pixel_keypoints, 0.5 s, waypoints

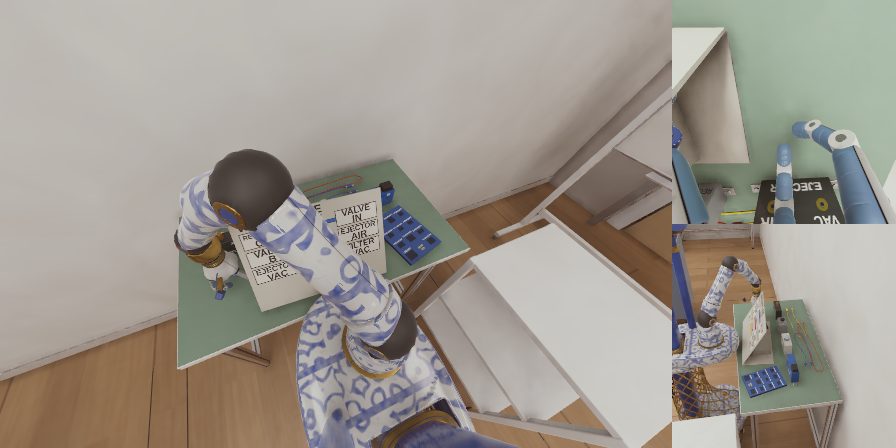R -319 176 707, 0 58 82, -98 -18 12, 84, tips 0 -111 126, 16 10 146, -16 10 146. Base. Head -22 54. Camera 718, 0 -59 -81

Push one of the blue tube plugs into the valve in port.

R382579458413604468384598460t500499500i500500500m500500500 B500500500
